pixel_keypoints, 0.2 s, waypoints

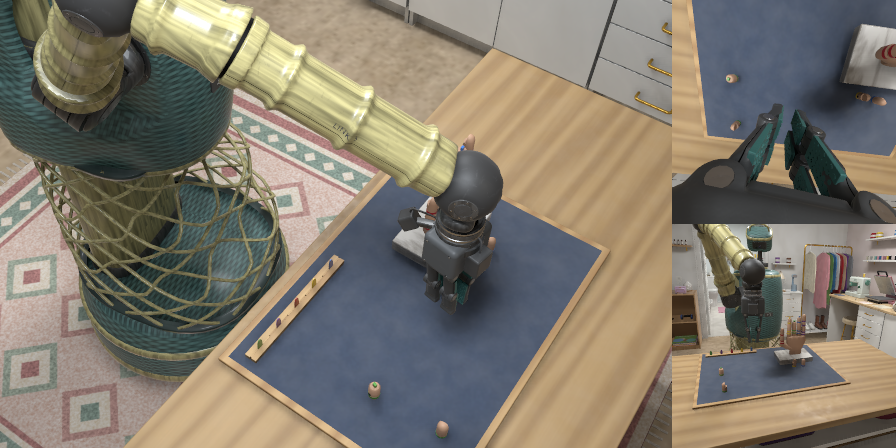R 161 98 1186, 0 63 78, 71 -55 44, 14. Camera 1168, 1 -62 -79

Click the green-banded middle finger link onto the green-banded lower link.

R592590494577671495594651494
